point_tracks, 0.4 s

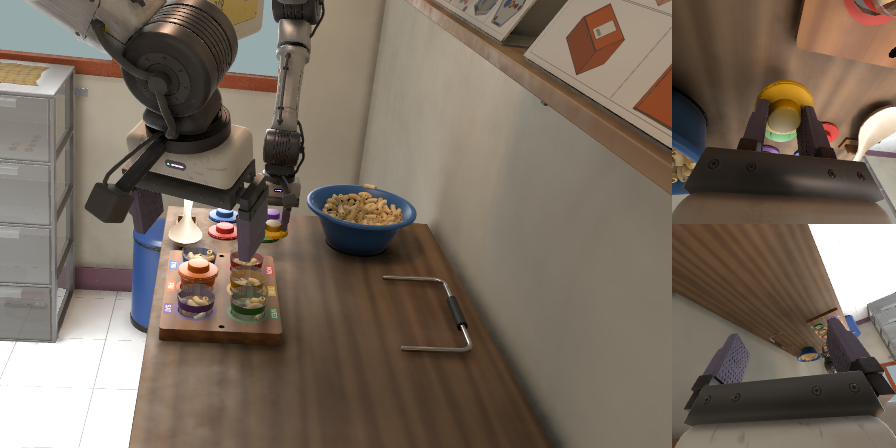R -126 1 736, -3 76 65, -94 -24 24, 94. L -136 -3 1755, -13 91 39, -98 -7 -16, 36. Base. Camera 775, 13 -91 -39
0: (186.4, 112.9, 0.658)
1: (255.2, 239.3, 0.722)
2: (143.0, 209.8, 0.749)
10: (278.3, 170.2, 1.708)
11: (259.7, 220.7, 1.750)
12: (285.4, 222.6, 1.759)
base: (0.000, 0.000, 0.000)

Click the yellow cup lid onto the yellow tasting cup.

0: (186.3, 112.5, 0.658)
1: (255.2, 239.1, 0.722)
2: (142.9, 209.6, 0.749)
10: (273.8, 163.2, 1.631)
11: (254.8, 216.3, 1.673)
12: (280.9, 218.2, 1.682)
